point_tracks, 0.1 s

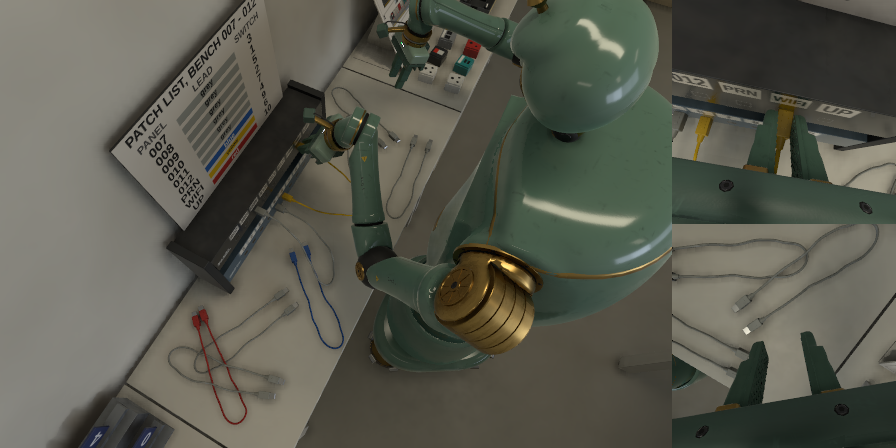R 163 -392 1075, -21 47 86, -29 -87 40, 33. L -76 -193 989, -61 1 79, 47 -80 37, 14. Base. Camera 998, -2 -41 -91
0: (412.6, 38.7, 0.973)
1: (399.2, 84.5, 1.065)
2: (392.2, 70.4, 1.086)
10: (333.7, 136.1, 0.894)
11: (307.6, 140.0, 0.995)
12: (300.9, 149.9, 0.983)
base: (0.000, 0.000, 0.000)

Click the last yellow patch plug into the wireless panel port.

0: (412.7, 38.7, 0.973)
1: (399.2, 84.4, 1.065)
2: (392.3, 70.3, 1.086)
10: (334.5, 136.6, 0.894)
11: (306.9, 142.2, 0.993)
12: (302.9, 148.1, 0.985)
